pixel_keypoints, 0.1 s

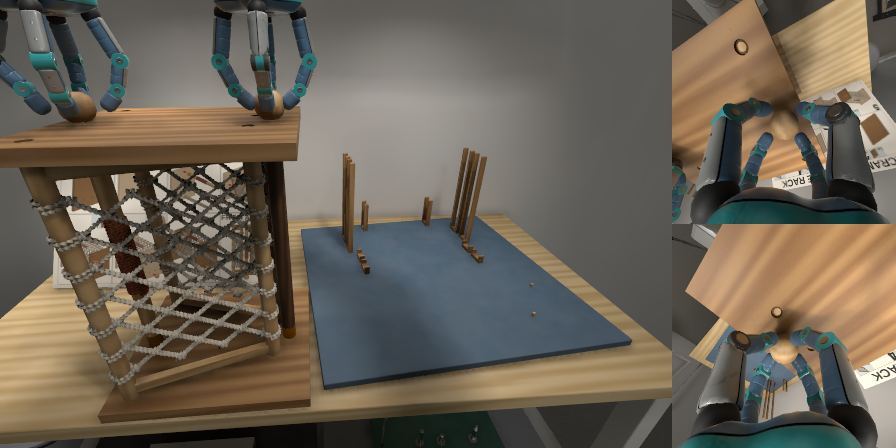R -72 -134 347, 0 89 45, -10 -45 89, 25, tips 0 -18 122, 18 0 123, 0 20 123, -20 0 123. L -265 -125 332, 0 89 45, -91 19 -36, 41, tips 0 27 123, 27 0 123, 0 -27 123, -27 0 123. Base. Head -17 27. Camera 392, 0 -89 -45

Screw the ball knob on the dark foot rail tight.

R419118504424313526439309482t500514493i479500489m500479489r522500489 L190115500198318466275310531t500500500i501500500m500500500r500500500 B500500500
